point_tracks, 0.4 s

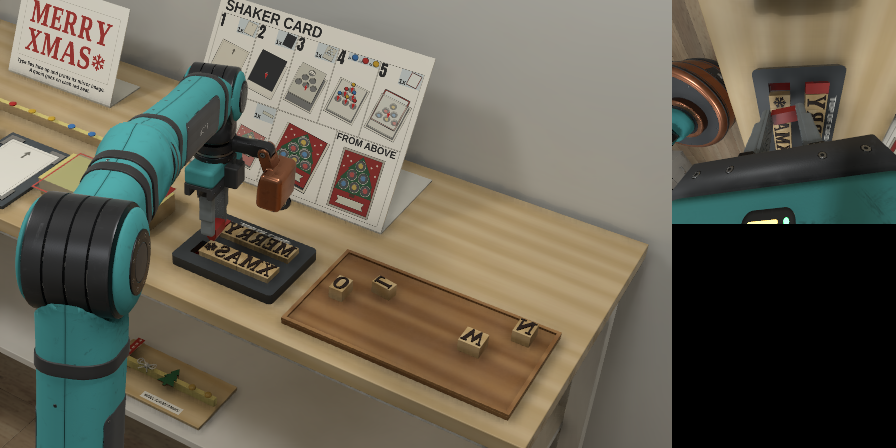R -192 -5 1759, -6 84 54, 35 -49 80, 33. Camera 1923, 4 -80 -59
0: (213.1, 153.5, 1.694)
1: (205.6, 228.4, 1.738)
2: (220.2, 211.9, 1.780)

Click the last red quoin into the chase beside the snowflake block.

0: (197.5, 157.5, 1.706)
1: (188.0, 229.7, 1.754)
2: (204.3, 217.7, 1.787)
